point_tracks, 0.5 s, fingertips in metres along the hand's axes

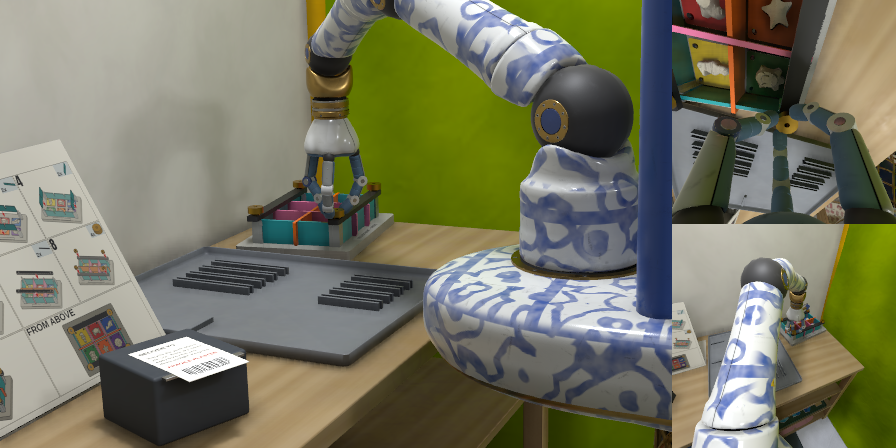R -3 -26 1823, 3 97 23, 79 11 -60, 20, tips 0 -15 146, 20 4 146, -17 4 146. Base. Camera 1286, -4 -97 -24
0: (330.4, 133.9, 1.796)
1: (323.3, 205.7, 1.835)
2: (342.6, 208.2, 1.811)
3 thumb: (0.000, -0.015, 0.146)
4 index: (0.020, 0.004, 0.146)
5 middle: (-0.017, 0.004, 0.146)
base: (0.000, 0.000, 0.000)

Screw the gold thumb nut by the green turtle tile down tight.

0: (332.3, 134.1, 1.795)
1: (322.7, 205.6, 1.838)
2: (347.7, 208.8, 1.807)
3 thumb: (0.000, -0.023, 0.145)
4 index: (0.025, 0.010, 0.146)
5 middle: (-0.023, 0.009, 0.146)
